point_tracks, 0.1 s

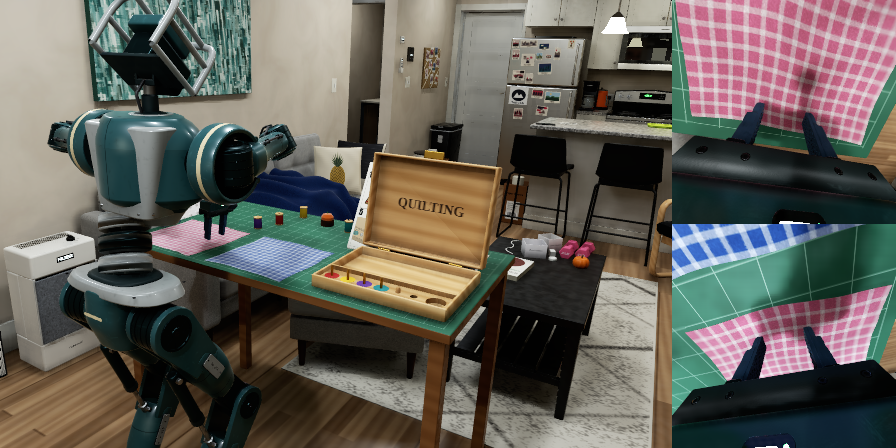R -398 31 1771, -15 92 36, -54 23 -81, 54. L -578 -10 1880, 9 97 21, -55 23 -81, 54. Base. Camera 594, 3 -96 -29
0: (216.5, 198.1, 1.728)
1: (221.7, 229.6, 1.801)
2: (205.5, 235.1, 1.741)
10: (163.5, 186.2, 1.854)
11: (160.6, 222.6, 1.850)
12: (177.5, 217.8, 1.910)
base: (0.000, 0.000, 0.000)

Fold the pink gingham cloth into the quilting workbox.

0: (216.6, 202.3, 1.732)
1: (221.8, 233.6, 1.805)
2: (205.7, 239.2, 1.745)
10: (163.9, 190.1, 1.859)
11: (161.0, 226.5, 1.855)
12: (177.9, 221.5, 1.915)
